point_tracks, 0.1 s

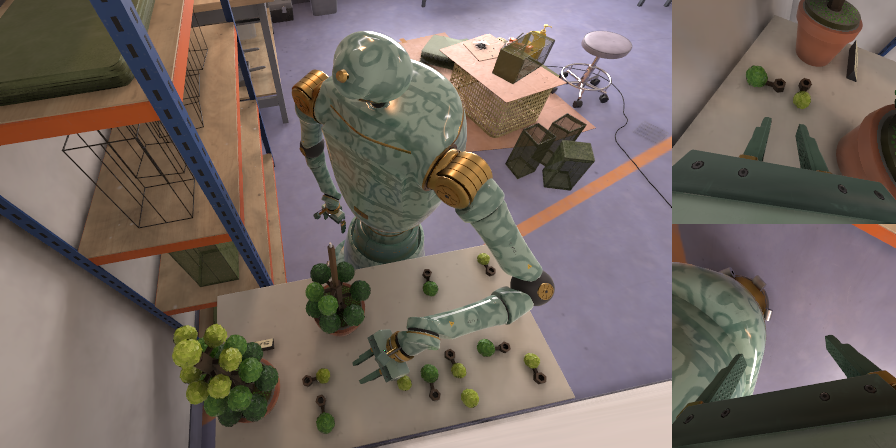R -7 -1 1655, 6 56 83, -70 -56 43, 110. L 66 378 870, -65 61 46, -35 -77 54, 35. Base. Camera 1715, -5 -55 -83
0: (331.9, 208.2, 1.555)
1: (343.0, 230.4, 1.626)
2: (324.4, 215.4, 1.683)
10: (394.3, 349.4, 0.815)
11: (356.4, 359.3, 0.885)
12: (364.7, 380.8, 0.855)
base: (0.000, 0.000, 0.000)

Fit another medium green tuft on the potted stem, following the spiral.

0: (331.9, 208.1, 1.556)
1: (343.0, 230.3, 1.627)
2: (324.4, 215.4, 1.683)
10: (394.4, 349.0, 0.815)
11: (356.5, 359.0, 0.885)
12: (364.8, 380.5, 0.855)
base: (0.025, 0.010, -0.034)
